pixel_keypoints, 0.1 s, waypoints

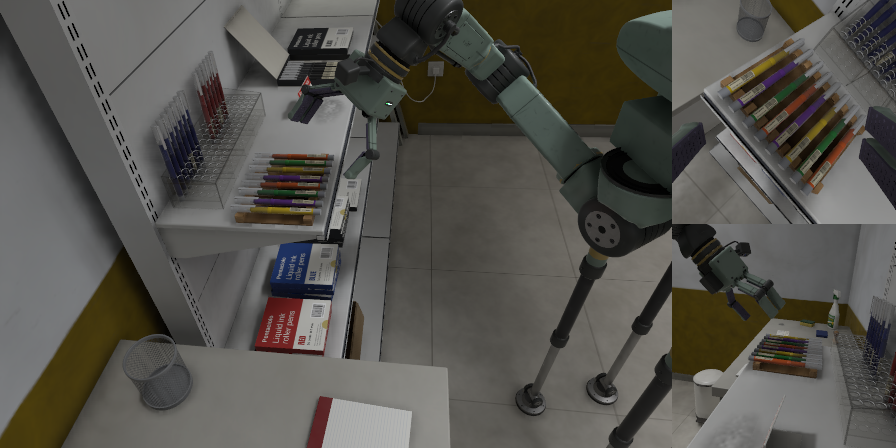R -22 -118 738, -59 69 41, -61 -72 34, 120. Base. Camera 728, -7 -73 -68

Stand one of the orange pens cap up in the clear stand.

R509256526467380472457323560 B500500500
